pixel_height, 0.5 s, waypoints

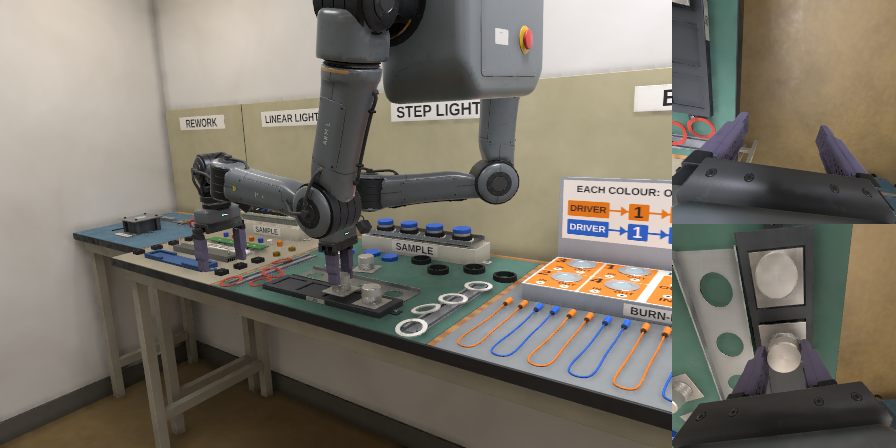R -13 390 1207, 1 100 0, -57 0 -82, 44. L -278 318 1157, 0 100 0, -65 0 -76, 94. Base. Camera 450, -1 21 98, 100 6 0

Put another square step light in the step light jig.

R340281046500500500517 L222259132
